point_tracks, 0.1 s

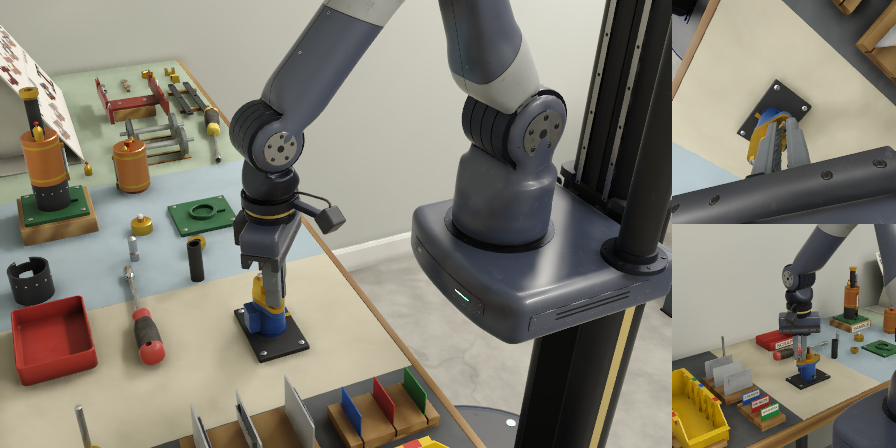R -79 89 945, 0 85 53, -21 52 -83, 9. Base. Camera 1519, 0 -85 -52
0: (270.1, 212.8, 0.882)
1: (277.7, 285.0, 0.957)
2: (271.5, 298.4, 0.933)
base: (0.000, 0.000, 0.000)

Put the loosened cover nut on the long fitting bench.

0: (269.9, 211.4, 0.881)
1: (276.4, 285.9, 0.953)
2: (272.3, 295.1, 0.936)
